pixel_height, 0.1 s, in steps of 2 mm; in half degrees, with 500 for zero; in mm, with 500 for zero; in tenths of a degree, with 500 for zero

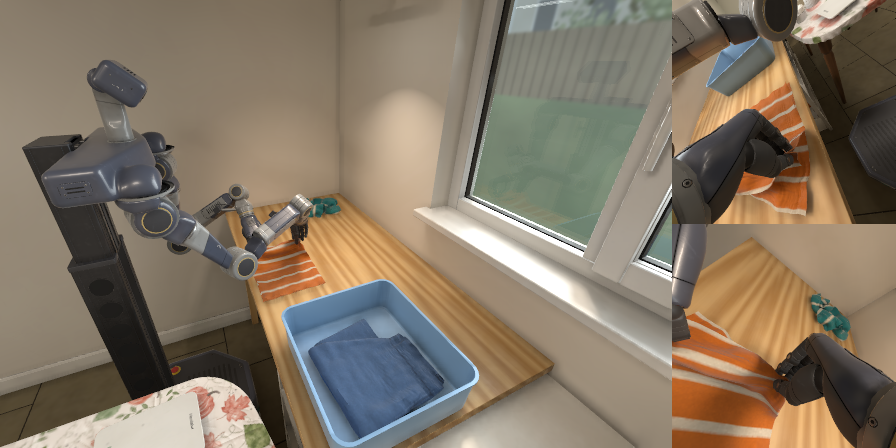R -171 669 1139, 0 100 1, -25 -1 97, 0, tips 15 34 124, 22 48 125, 2 46 125, -13 47 121, -28 49 109. L -335 670 1055, -1 100 0, -57 -1 82, 0, tips 13 -36 125, 19 -51 126, 2 -49 127, -13 -47 122, -28 -49 109. Base. Camera 1542, 0 46 89, 100 0 0

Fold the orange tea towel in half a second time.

R296239441501500501500t503529488i497483492m503493496r500500500l500501500 L252249441501500500501t506468485i500518492m503511494r500499500l500500500 B500500500
